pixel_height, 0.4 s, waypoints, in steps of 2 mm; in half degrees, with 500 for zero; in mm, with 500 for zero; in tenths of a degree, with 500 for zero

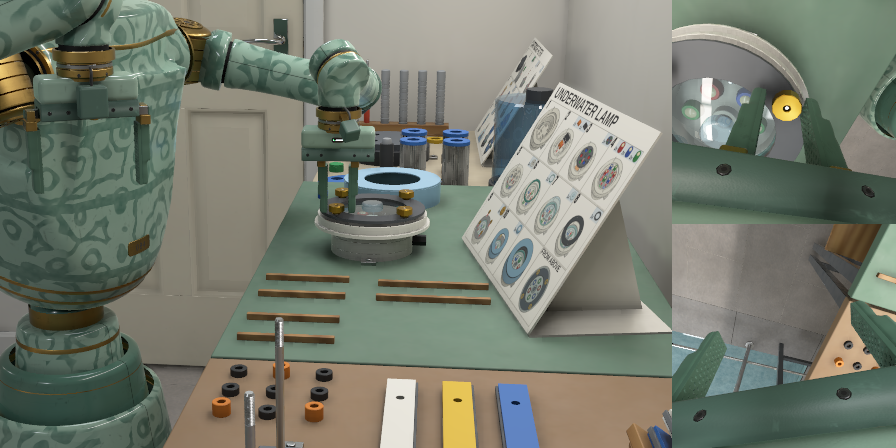R -288 282 1159, -1 100 0, 91 1 41, 110. L 5 411 1523, 0 100 0, -100 0 4, 32. Base. Camera 1319, 0 28 96, 100 0 0

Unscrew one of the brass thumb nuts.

R090177519 L337204454500522500480 B500500500
